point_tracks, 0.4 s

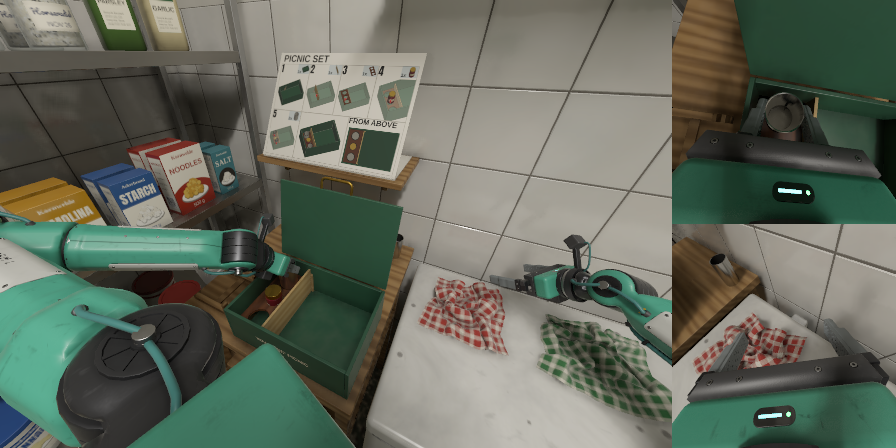R 467 132 660, -27 3 96, 94 -19 28, 110. L -137 118 698, 29 31 90, 89 25 -37, 48. Base. Head 46 34. Camera 608, 0 -82 -57
0: (564.1, 281.6, 0.545)
1: (492.8, 279.1, 0.643)
2: (529.5, 267.0, 0.678)
10: (262.3, 257.4, 0.589)
11: (296.4, 269.2, 0.685)
12: (276.4, 261.6, 0.711)
base: (0.000, 0.000, 0.000)
head: (0.799, 0.601)

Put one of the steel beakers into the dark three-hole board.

0: (564.2, 281.7, 0.545)
1: (492.9, 279.1, 0.642)
2: (529.6, 267.0, 0.678)
10: (263.2, 261.4, 0.597)
11: (296.1, 272.4, 0.693)
12: (277.5, 265.1, 0.717)
